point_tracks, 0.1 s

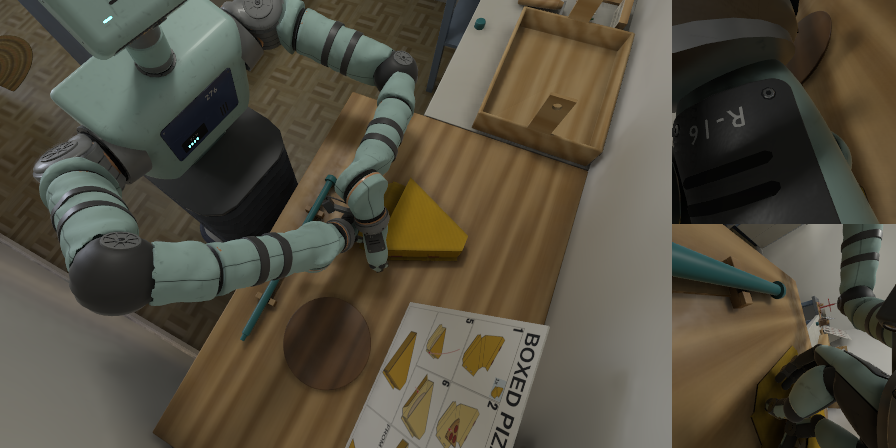R 68 16 756, 49 38 78, 28 -92 26, 22, tips 12 22 104, 18 57 105, 4 56 105. L 95 70 735, 28 23 93, -14 -95 27, 0, tips 14 -28 90, 16 -40 91, 5 -38 53. Base. Camera 1548, -8 -36 -93
0: (339.3, 207.6, 0.662)
1: (363.2, 239.0, 0.751)
2: (368.2, 221.3, 0.762)
3: (0.012, 0.022, 0.104)
4: (0.018, 0.057, 0.105)
5: (0.004, 0.056, 0.105)
10: (368.7, 246.9, 0.624)
11: (378.6, 251.4, 0.738)
12: (380.3, 260.5, 0.733)
13: (0.014, -0.028, 0.090)
14: (0.016, -0.040, 0.091)
15: (0.005, -0.038, 0.053)
base: (0.000, 0.000, 0.000)

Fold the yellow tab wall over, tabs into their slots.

0: (340.3, 210.4, 0.671)
1: (363.1, 242.2, 0.759)
2: (368.6, 222.9, 0.772)
3: (0.018, 0.018, 0.105)
4: (0.020, 0.058, 0.106)
5: (0.004, 0.057, 0.105)
10: (369.2, 247.4, 0.625)
11: (378.9, 251.8, 0.739)
12: (380.5, 260.9, 0.734)
13: (0.017, -0.039, 0.084)
14: (0.017, -0.034, 0.087)
15: (0.005, -0.037, 0.053)
